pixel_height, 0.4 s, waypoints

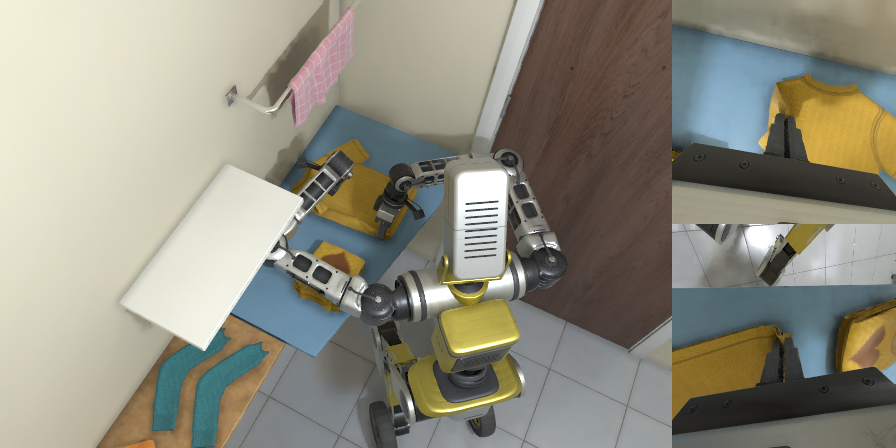R 131 1522 862, -21 94 -28, -40 -34 -85, 4. L -71 1482 970, -38 91 15, 48 5 88, 3. Base. Camera 1554, 0 86 50, 100 0 0

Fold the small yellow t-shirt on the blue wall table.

R381231032497503501502 L313190073497500501497
